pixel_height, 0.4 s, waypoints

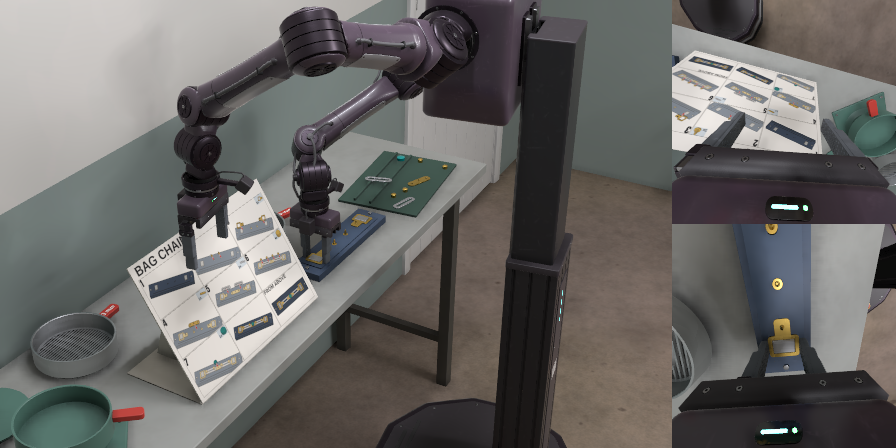R -67 1224 1982, 0 100 0, 86 0 -52, 43. L -259 971 1607, 0 100 0, -38 0 -93, 110. Base. Camera 1259, -1 50 87, 100 2 0

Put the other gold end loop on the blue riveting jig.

R315254034500500500515 L207246288500500500500 B500500500
